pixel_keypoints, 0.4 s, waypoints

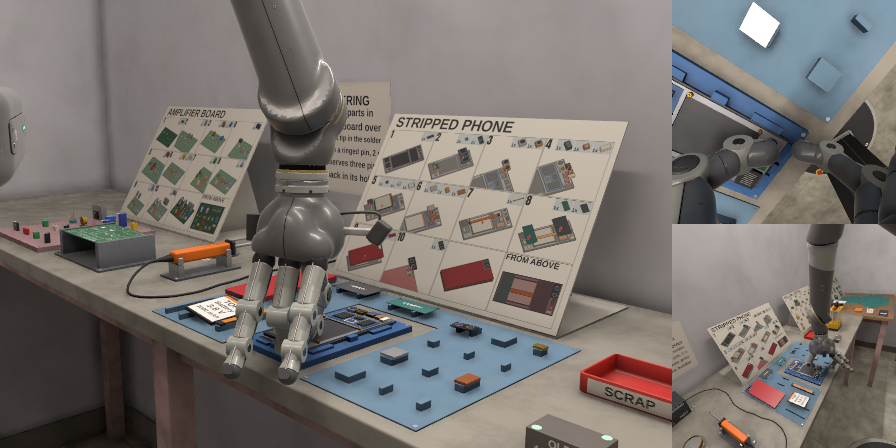R -42 141 821, -2 99 10, -28 9 -96, 11, tips 0 -17 154, 30 122 159, 0 18 160, -30 119 162. Base. Camera 308, 0 -98 -19

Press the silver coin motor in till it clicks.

R458503500464644538448674455t500459519i500502498m500526514r500506494 B499500500
